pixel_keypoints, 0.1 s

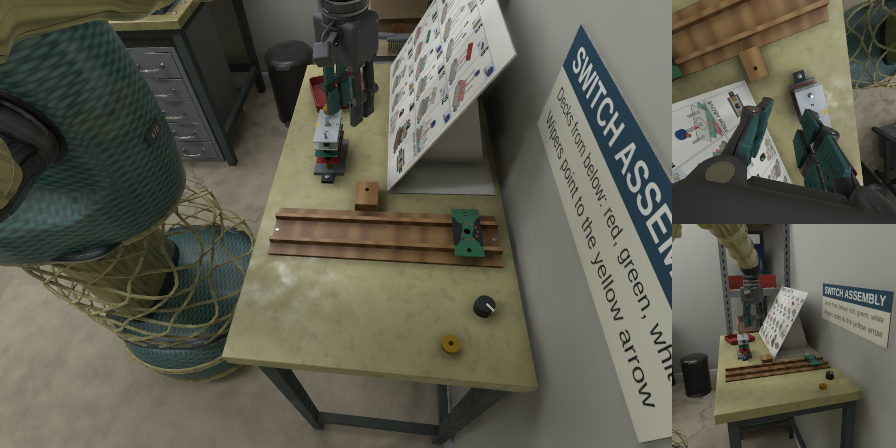R 24 -201 615, 8 59 80, -74 -50 44, 39. Camera 521, -8 -60 -80

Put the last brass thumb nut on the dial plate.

R522246455541362462509345459
